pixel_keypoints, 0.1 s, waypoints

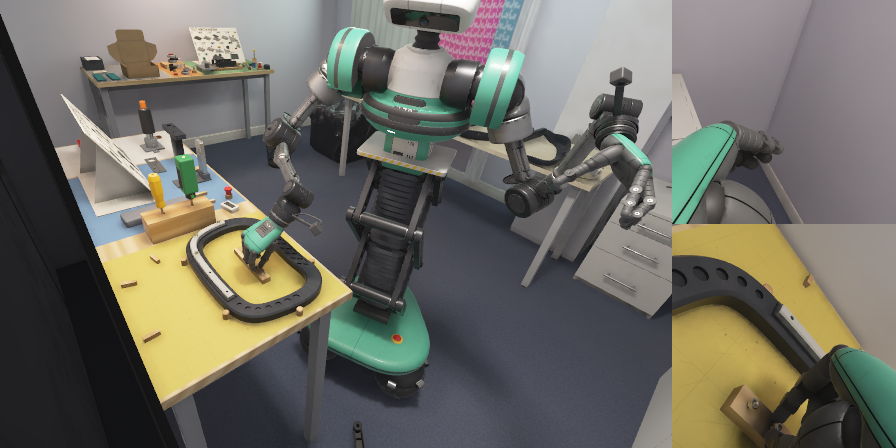R -207 109 922, -26 72 65, -69 33 -64, 0, tips 15 36 124, 16 58 125, 7 44 68, -9 40 61, -21 40 55. L 431 -47 588, -76 65 0, -46 -54 71, 96, tips 15 12 123, 21 -106 124, 4 -106 125, -13 -107 122, -28 -104 102. Base. Camera 656, 8 -82 -56

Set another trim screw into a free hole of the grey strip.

R427510496t501505498i501496498m500500498r499501498l500501499 L806389500 B500500500
